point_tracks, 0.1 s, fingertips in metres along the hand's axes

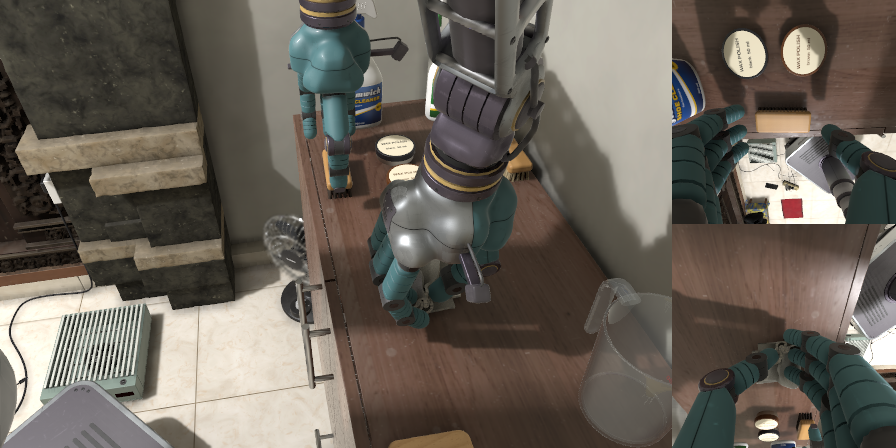R 121 91 761, -4 62 79, -99 10 -13, 15, tips 0 -25 232, 37 12 235, 0 19 235, -37 12 235. L -4 -134 975, 3 74 67, 10 67 -74, 131, tips 0 81 232, 37 -78 235, 0 -78 235, -37 -78 234. Camera 631, -4 -74 -67
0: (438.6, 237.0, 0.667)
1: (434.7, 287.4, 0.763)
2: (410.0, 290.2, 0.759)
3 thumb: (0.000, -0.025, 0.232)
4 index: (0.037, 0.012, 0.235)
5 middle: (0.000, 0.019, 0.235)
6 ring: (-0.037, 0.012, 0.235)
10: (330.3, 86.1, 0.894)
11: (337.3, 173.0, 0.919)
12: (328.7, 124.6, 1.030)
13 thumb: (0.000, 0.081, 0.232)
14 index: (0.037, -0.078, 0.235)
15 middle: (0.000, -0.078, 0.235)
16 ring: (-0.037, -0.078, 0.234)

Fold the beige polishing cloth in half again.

0: (440.8, 236.6, 0.667)
1: (431.6, 287.5, 0.763)
2: (417.6, 289.1, 0.760)
3 thumb: (0.000, -0.020, 0.232)
4 index: (0.037, 0.006, 0.234)
5 middle: (0.000, 0.013, 0.234)
6 ring: (-0.037, 0.005, 0.234)
10: (330.4, 86.1, 0.894)
11: (337.3, 173.1, 0.919)
12: (328.7, 124.5, 1.031)
14 index: (0.037, -0.079, 0.235)
15 middle: (0.000, -0.079, 0.235)
16 ring: (-0.037, -0.079, 0.234)
